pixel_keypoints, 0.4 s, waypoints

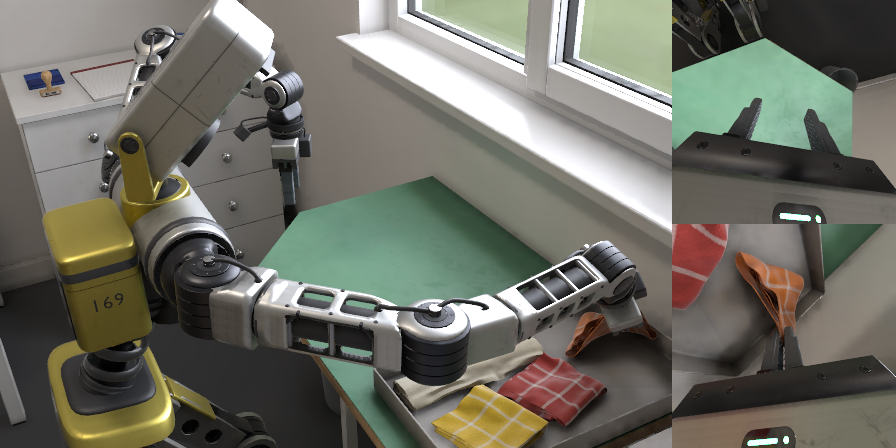R 447 138 1257, 38 37 85, -22 -85 47, 4. L -87 -67 1565, 5 86 50, 7 -50 86, 60. Base. Camera 875, -5 -86 -50

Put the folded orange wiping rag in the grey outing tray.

R780604494788644496783627494 B500500500
